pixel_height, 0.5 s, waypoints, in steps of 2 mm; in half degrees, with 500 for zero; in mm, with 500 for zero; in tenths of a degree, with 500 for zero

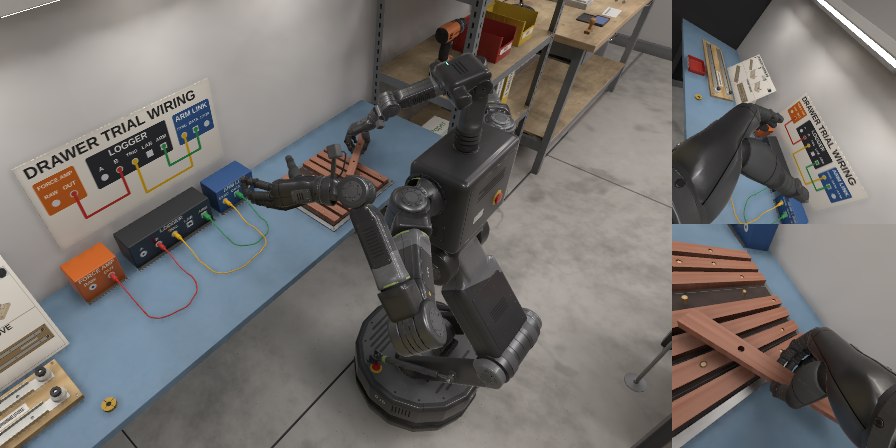R 80 1111 1489, -1 100 -7, -98 0 18, 22, tips 16 27 124, 21 64 126, 4 64 125, -12 63 122, -28 60 109. L -154 686 842, -57 14 81, 81 -9 58, 96, tips 15 12 123, 21 -106 124, 4 -106 125, -13 -107 122, -28 -104 102. Base. Camera 1994, 0 71 70, 100 0 0

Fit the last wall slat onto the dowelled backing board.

R348156442501569500485t500521494i499487496m500495498r500496499l500501500 L266170654500500500500
